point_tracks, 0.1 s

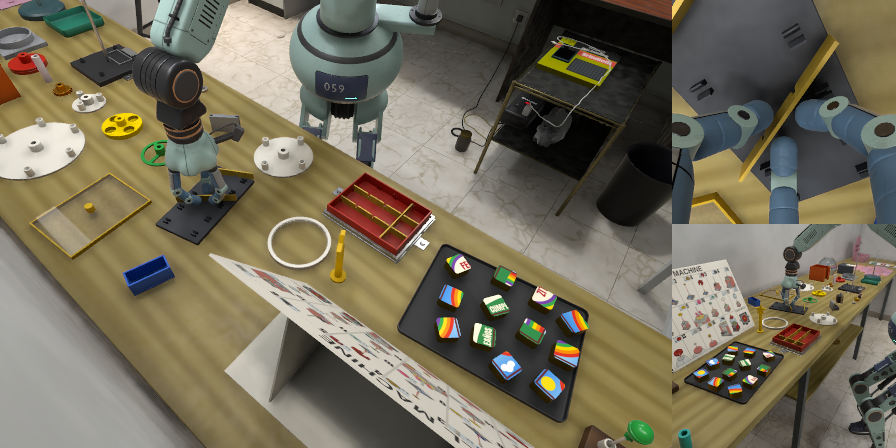R -259 -58 781, -4 63 77, 7 77 -63, 18, tips 0 -17 146, 15 8 146, -15 9 146. Base. Camera 609, 4 -63 -78
0: (189.2, 146.3, 0.688)
1: (205.4, 187.0, 0.792)
2: (202.9, 200.8, 0.769)
3: (0.000, -0.017, 0.146)
4: (0.015, 0.008, 0.146)
5: (-0.015, 0.009, 0.146)
base: (0.000, 0.000, 0.000)

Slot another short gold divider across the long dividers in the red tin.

0: (189.3, 146.5, 0.688)
1: (205.5, 187.4, 0.792)
2: (203.0, 200.7, 0.769)
3: (0.000, -0.014, 0.146)
4: (0.013, 0.007, 0.146)
5: (-0.013, 0.007, 0.146)
